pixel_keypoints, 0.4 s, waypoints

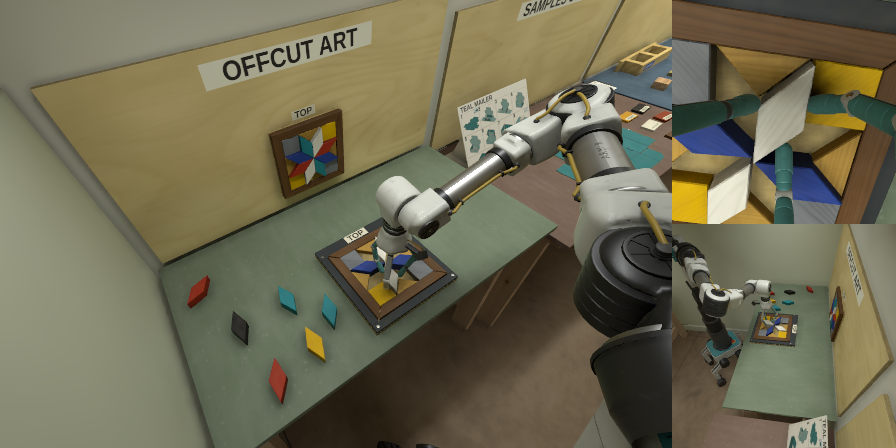R 150 144 873, 6 68 73, -98 19 -9, 42, tips 0 -28 200, 23 14 199, -24 14 199. Base. Camera 788, -5 -68 -73

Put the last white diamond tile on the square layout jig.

R556537501564572501540580501t500496500i504501500m498501500 B500500500
